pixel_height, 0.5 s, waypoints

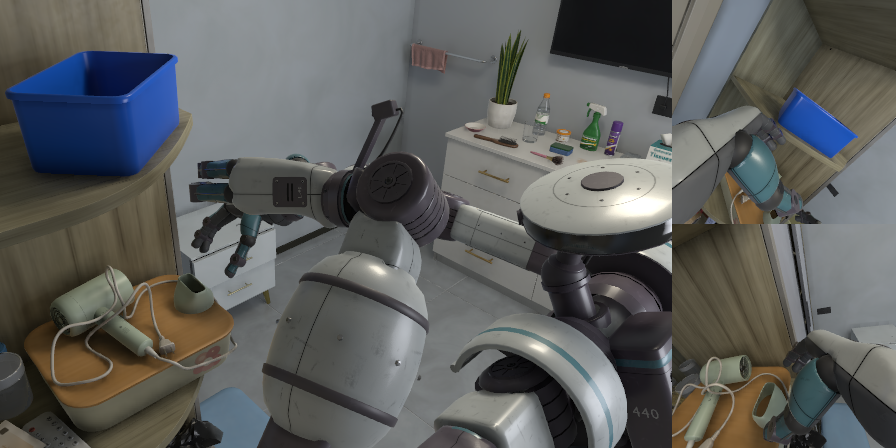R -220 610 939, -55 70 -46, -65 -1 76, 98, tips 21 -1 153, 30 117 155, 6 117 154. L -109 319 688, -37 34 86, 93 8 36, 87, tips 21 -4 153, 30 -112 155, 6 -112 154. Camera 781, 2 49 87, 100 -3 0

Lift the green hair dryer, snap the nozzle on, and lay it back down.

R200277129500500500484t500511501i500493501m500495500 L247174463500500500501t500500500i500500500m500500500
